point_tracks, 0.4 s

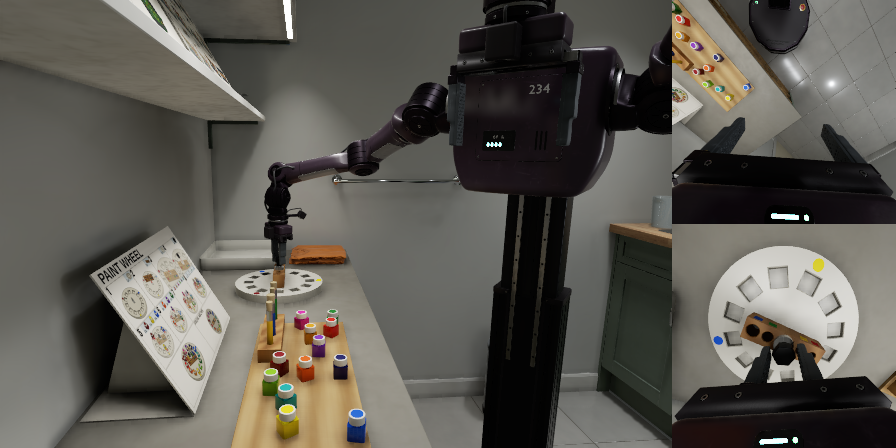R -191 118 1375, -1 98 18, 59 15 -80, 37. L 199 -104 482, -1 98 18, 78 12 -61, 110. Base. Camera 470, 1 -98 -18
0: (277.2, 222.9, 1.354)
1: (273.8, 256.5, 1.398)
2: (282.0, 260.2, 1.353)
10: (513.6, 24.7, 0.461)
11: (567.4, 133.7, 0.443)
12: (451.8, 135.2, 0.522)
base: (0.000, 0.000, 0.000)

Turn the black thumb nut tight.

0: (277.4, 223.1, 1.354)
1: (269.4, 258.4, 1.376)
2: (286.5, 258.6, 1.375)
10: (513.6, 24.5, 0.461)
11: (567.4, 133.5, 0.443)
12: (451.9, 135.0, 0.522)
